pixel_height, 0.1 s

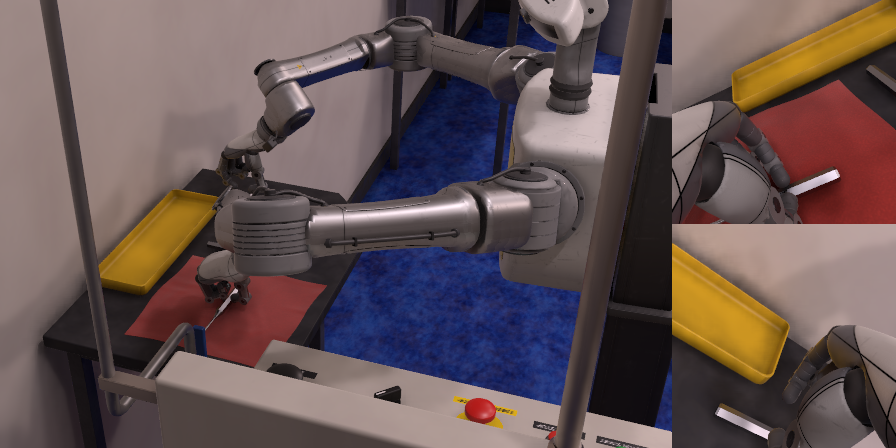R -189 1022 1736, 0 100 0, -92 0 40, 14, tips 16 29 122, 18 72 123, 7 47 80, -10 44 71. L -190 1059 1402, 6 98 21, 96 0 -28, 0, tips 18 -39 123, 19 -63 124, 7 -49 67, -11 -46 61. Base. Camera 1067, 0 54 84, 100 -1 0

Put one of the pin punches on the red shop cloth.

R242189045500500500501t500500500i500500500m500500500r500500500 L228298009500500500501t500501500i500498500m500500500r500500500
